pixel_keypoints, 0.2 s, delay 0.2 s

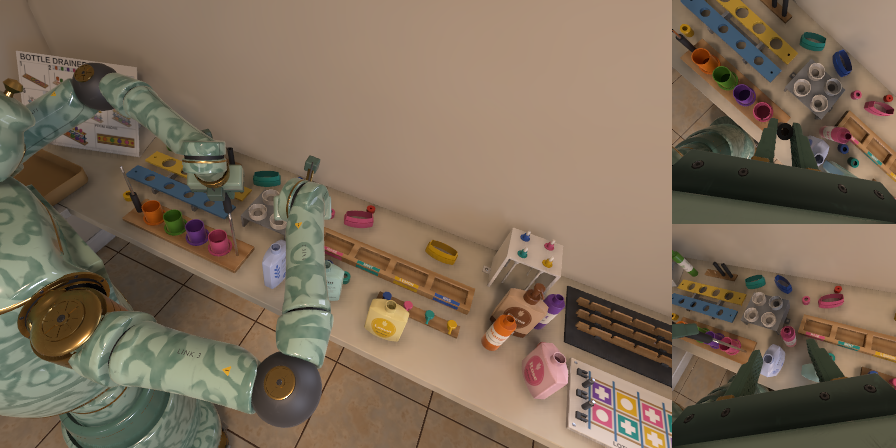R -78 -28 847, -11 3 99, 99 -1 11, 61. L -265 -73 901, -10 26 96, 99 -1 10, 19. Base. Camera 902, 8 -67 -74

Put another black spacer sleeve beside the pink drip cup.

R466474500 L379427509396455507383455508 B500500500
